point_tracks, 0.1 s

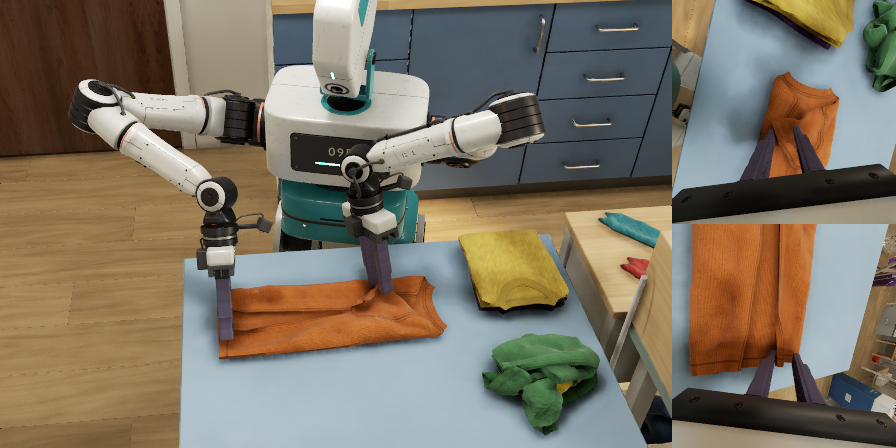R -206 200 1566, 5 99 16, 11 16 -98, 30. L 89 118 1660, 17 89 42, 49 29 -82, 34. Base. Camera 2037, 2 -75 -66
0: (221.4, 267.2, 1.546)
1: (226.1, 325.7, 1.590)
2: (225.5, 333.2, 1.541)
10: (370.1, 228.6, 1.610)
11: (386.6, 286.8, 1.637)
12: (372.2, 277.3, 1.682)
base: (0.000, 0.000, 0.000)

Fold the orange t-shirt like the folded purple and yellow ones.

0: (221.1, 268.1, 1.541)
1: (226.0, 325.2, 1.591)
2: (225.5, 334.0, 1.542)
10: (369.3, 228.1, 1.611)
11: (385.9, 286.3, 1.638)
12: (371.5, 276.9, 1.683)
